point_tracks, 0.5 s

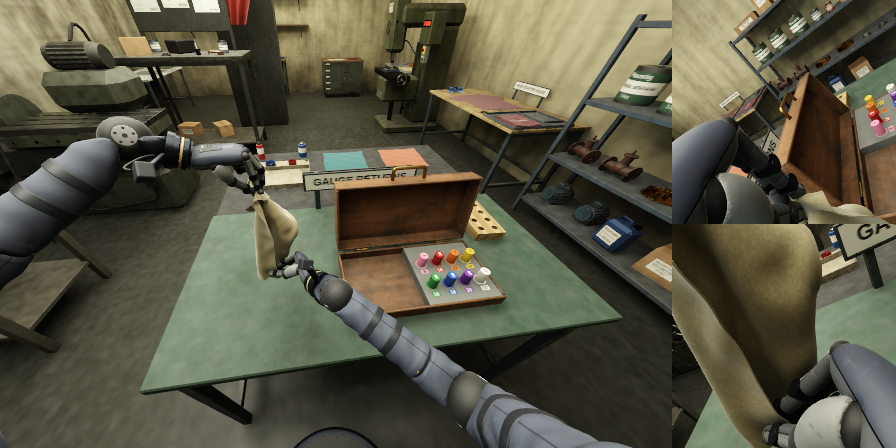R -173 130 632, -90 27 33, 7 -67 74, 0, tips 16 37 126, 21 49 125, 4 52 127, -13 47 122, -27 49 110. L -178 -80 505, 38 56 74, -82 57 0, 0, tips 14 -36 125, 23 -49 125, 6 -50 125, -10 -43 56, -22 -42 51. Base. Head 0 42. Camera 681, 0 -74 -67
0: (310.6, 260.1, 0.592)
1: (272.7, 272.1, 0.624)
2: (274.6, 266.3, 0.639)
3: (0.016, 0.037, 0.126)
4: (0.021, 0.049, 0.125)
5: (0.004, 0.052, 0.127)
6: (-0.013, 0.047, 0.122)
7: (-0.027, 0.049, 0.110)
10: (214.8, 144.1, 0.417)
11: (252.5, 190.1, 0.505)
12: (259.8, 185.1, 0.506)
13: (0.014, -0.036, 0.125)
14: (0.023, -0.049, 0.125)
15: (0.006, -0.050, 0.125)
16: (-0.010, -0.043, 0.056)
17: (-0.022, -0.042, 0.051)
base: (0.000, 0.000, 0.000)
head: (0.003, 0.733)

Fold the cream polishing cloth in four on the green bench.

0: (315.1, 254.0, 0.579)
1: (278.9, 269.1, 0.619)
2: (280.6, 263.1, 0.633)
3: (0.016, 0.055, 0.120)
4: (0.020, 0.042, 0.122)
5: (0.004, 0.046, 0.123)
10: (203.5, 144.0, 0.409)
11: (242.9, 190.3, 0.500)
12: (250.2, 184.9, 0.501)
13: (0.016, -0.054, 0.119)
14: (0.021, -0.041, 0.123)
15: (0.005, -0.044, 0.122)
17: (-0.021, -0.041, 0.051)
head: (0.005, 0.733)
